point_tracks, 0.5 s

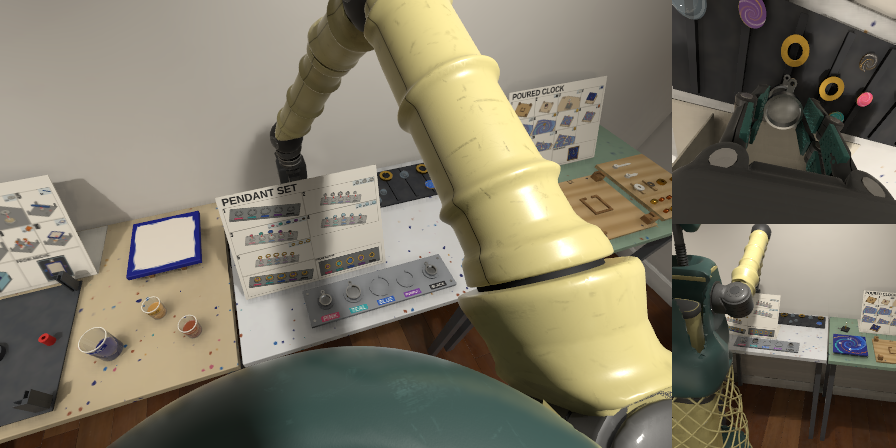R -128 -85 1001, 1 63 78, 96 -23 18, 47. Base. Head -16 51. Camera 1636, 0 -63 -78
0: (290.6, 167.6, 0.908)
1: (284.6, 198.6, 0.995)
2: (305.1, 194.2, 1.007)
base: (0.000, 0.000, 0.000)
head: (-0.282, 0.892)

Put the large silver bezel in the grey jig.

0: (332.0, 157.0, 0.934)
1: (323.8, 188.0, 1.021)
2: (341.7, 184.0, 1.032)
